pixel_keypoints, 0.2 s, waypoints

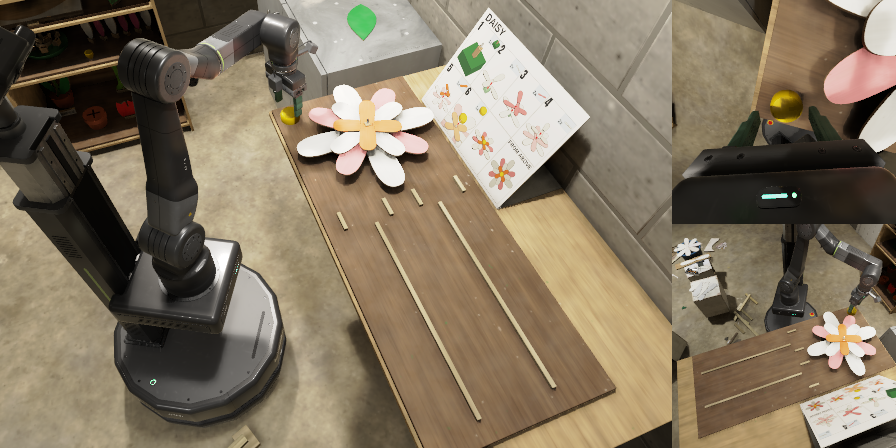R -130 -326 1419, 0 56 83, 69 60 -40, 70. Base. Camera 1873, 1 -56 -83

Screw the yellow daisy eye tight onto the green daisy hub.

R449273503 B500500500
